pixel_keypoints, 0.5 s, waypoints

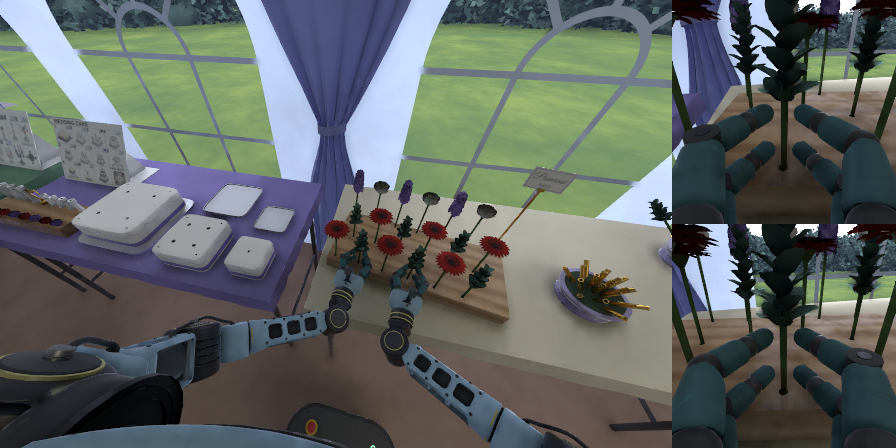R 226 149 680, 37 -65 66, 93 29 -24, 16, tips 19 -16 131, 19 16 131, -19 16 131, -19 -16 131. L 74 105 723, 37 -65 66, 93 29 -24, 16, tips 19 16 131, 19 -16 131, -19 -16 131, -19 16 131. Base. Camera 681, 0 -69 -72

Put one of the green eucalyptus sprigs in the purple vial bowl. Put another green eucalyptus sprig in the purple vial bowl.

R566625500570570497576574503t500509500i500489500m500489500r500511500 L509594500525549503518545497t500490500i500507500m500509500r500491500 B500500500
